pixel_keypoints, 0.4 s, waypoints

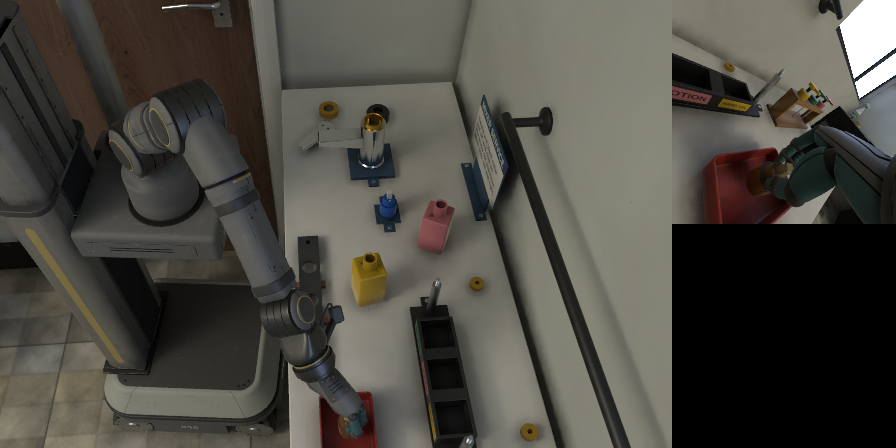R 19 308 942, 7 67 74, 61 55 -56, 16, tips 14 24 104, 18 54 105, 4 52 106. Base. Camera 1007, 0 -60 -80

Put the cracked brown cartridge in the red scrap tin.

R507738514507783508516798517t503535482i499474487m500485493 B500501500
